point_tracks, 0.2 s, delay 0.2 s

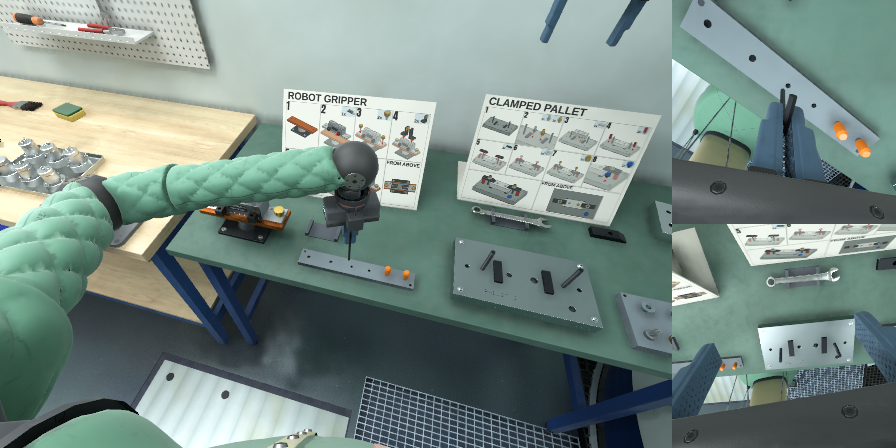R 463 -356 596, 0 65 76, 99 11 -10, 110. L 31 31 722, -1 65 76, 98 -13 12, 4. Base. Head 8 49. Camera 1556, 0 -64 -76
0: (623.3, -47.2, 0.505)
1: (543.0, 33.4, 0.603)
2: (616.1, 37.0, 0.590)
10: (350.8, 199.8, 0.631)
11: (353.7, 235.8, 0.724)
12: (343.3, 237.3, 0.721)
base: (0.000, 0.000, 0.000)
head: (0.148, 0.861)

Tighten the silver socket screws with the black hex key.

0: (622.7, -47.6, 0.504)
1: (542.5, 33.2, 0.602)
2: (615.6, 36.7, 0.590)
10: (354.7, 207.6, 0.644)
11: (356.2, 241.8, 0.737)
12: (347.8, 243.1, 0.735)
head: (0.148, 0.860)
